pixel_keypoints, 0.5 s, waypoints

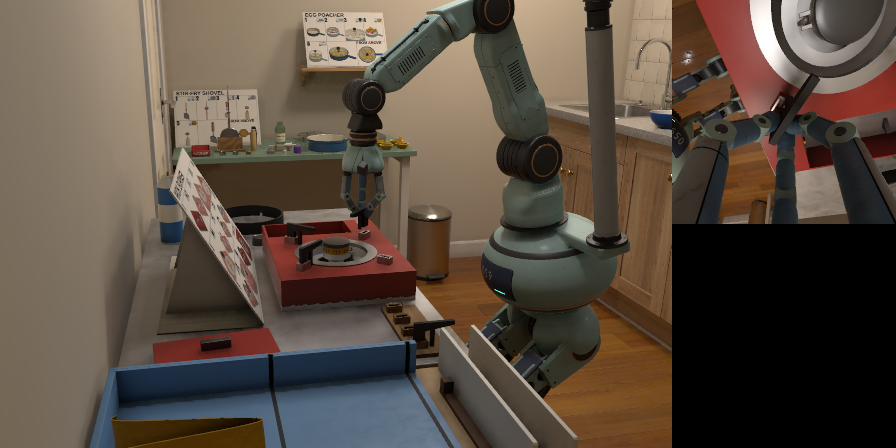R 59 -30 1475, 0 96 29, -84 -16 52, 2, tips 0 -12 146, 6 5 144, -4 5 145. Base. Camera 535, 0 -96 -29

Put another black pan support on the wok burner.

R525402502530482499519479502t500520489i480487484m521486482 B500500500
